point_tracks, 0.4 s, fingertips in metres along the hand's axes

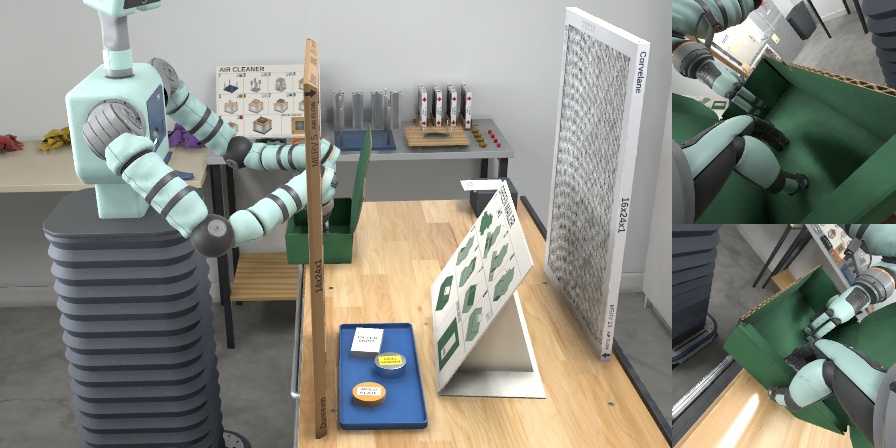R -38 62 2006, 8 99 14, 6 -14 99, 21, tips 13 29 103, 18 62 105, 4 63 105. L -31 21 2158, 9 92 38, 2 -38 92, 46, tips 14 -12 105, 18 -69 105, 3 -70 105. Base. Camera 1821, -2 -92 -39
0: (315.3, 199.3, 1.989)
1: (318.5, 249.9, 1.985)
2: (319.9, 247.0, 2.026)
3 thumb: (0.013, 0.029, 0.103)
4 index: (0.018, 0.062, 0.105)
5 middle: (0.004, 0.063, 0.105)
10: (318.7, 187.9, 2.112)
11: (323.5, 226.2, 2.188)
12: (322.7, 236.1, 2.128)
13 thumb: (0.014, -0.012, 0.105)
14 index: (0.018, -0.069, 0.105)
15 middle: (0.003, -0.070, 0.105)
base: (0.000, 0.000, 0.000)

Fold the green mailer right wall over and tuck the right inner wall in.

0: (316.1, 199.0, 1.988)
1: (319.6, 248.9, 1.994)
2: (320.2, 247.5, 2.014)
3 thumb: (0.014, 0.046, 0.096)
4 index: (0.017, 0.045, 0.100)
5 middle: (0.004, 0.052, 0.102)
10: (319.1, 191.5, 2.118)
11: (324.1, 228.7, 2.199)
12: (323.2, 240.2, 2.130)
13 thumb: (0.011, -0.003, 0.104)
14 index: (0.018, -0.070, 0.106)
15 middle: (0.003, -0.071, 0.106)
